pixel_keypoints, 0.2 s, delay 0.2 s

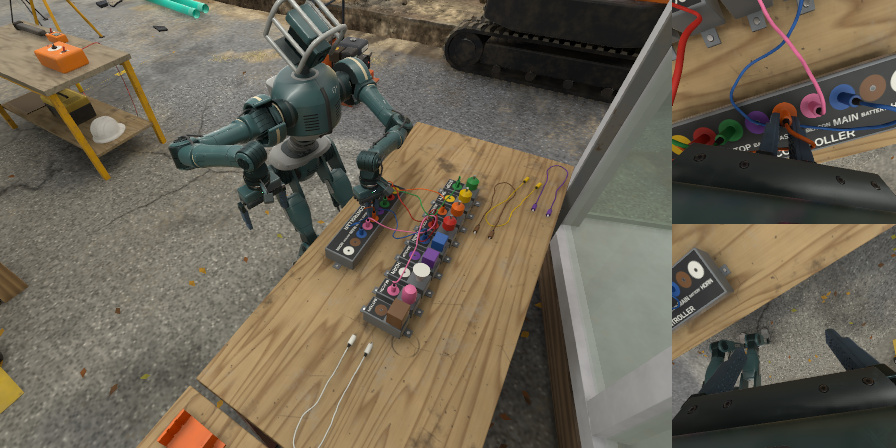R -201 -28 1055, 5 67 74, -76 51 -41, 110. L 128 -40 1266, 12 75 65, -89 37 -26, 14. Base. Camera 988, -4 -67 -74

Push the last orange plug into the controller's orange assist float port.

R422439500449468500412502500 L533444507533487509537484506 B500500500
